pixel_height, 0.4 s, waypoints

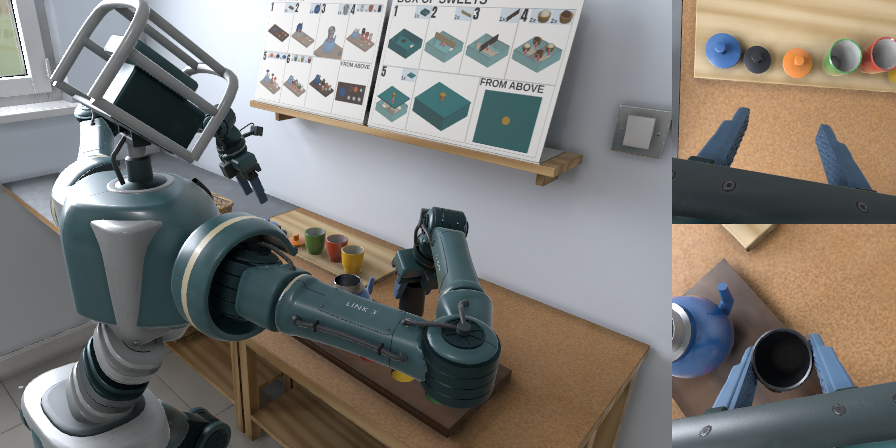R 156 527 895, -13 86 49, 96 0 26, 49. L -199 456 1236, 31 93 22, 60 -1 -80, 68. Base. Camera 631, 0 40 92, 100 -1 0

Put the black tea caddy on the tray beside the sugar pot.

R404304085500500500488
